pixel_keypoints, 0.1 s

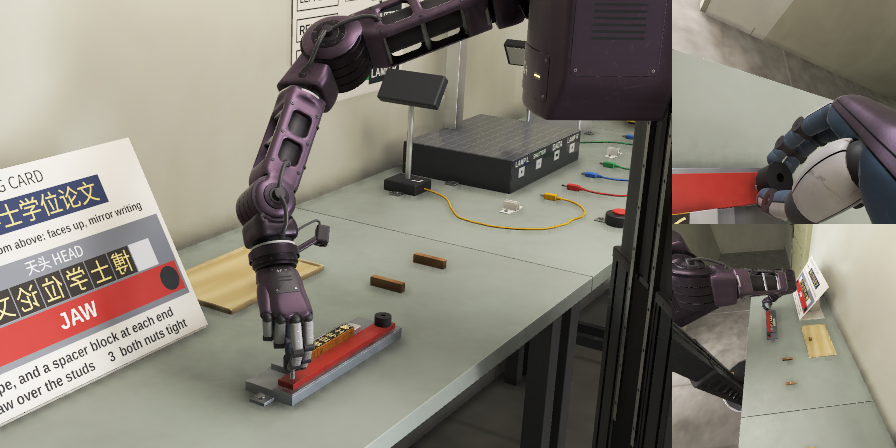R -54 171 1385, -3 95 31, 32 30 -90, 18, tips 13 24 104, 19 53 105, 5 54 105, -9 36 47, -18 35 43. Base. Camera 1448, 3 -95 -31

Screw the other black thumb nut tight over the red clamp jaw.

R459568501455694496460705505t500511497i499497499m500493497r500500500l501499501 B500500500
